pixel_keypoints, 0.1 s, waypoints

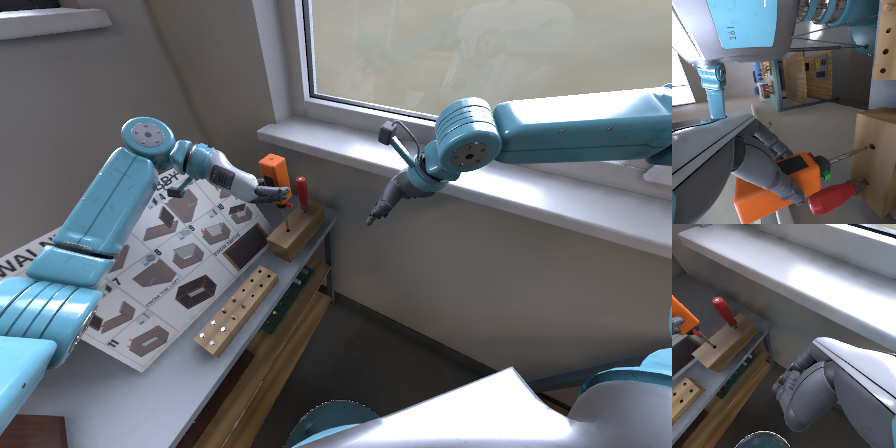R 72 -6 457, -55 74 38, 27 -28 92, 0, tips 21 44 80, 17 48 125, 6 43 74. L -137 -73 504, 52 -2 85, -75 -50 44, 38, tips 8 -11 127, 19 -66 129, 2 -63 133. Base. Head -16 48. Camera 1332, 0 -67 -74

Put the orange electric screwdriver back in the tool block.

R574422499t500500500i500500500m500500500 L392455538434455523446468538t501481500i501508498m501510497 B500500500 E499500
